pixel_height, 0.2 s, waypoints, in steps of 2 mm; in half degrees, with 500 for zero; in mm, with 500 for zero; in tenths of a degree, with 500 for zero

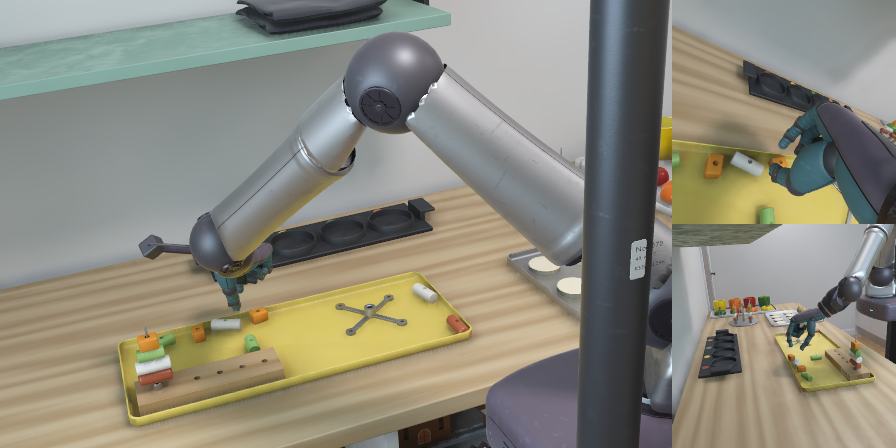R -206 612 1120, -7 96 27, 9 -26 96, 10, tips 15 29 124, 15 65 125, 6 44 74, -10 40 66, -21 39 59. Base. Camera 1498, -4 41 91, 100 9 0

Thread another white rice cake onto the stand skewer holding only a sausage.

R235301438500500500501t500500500i500500500m500500500l500500500 B500500500
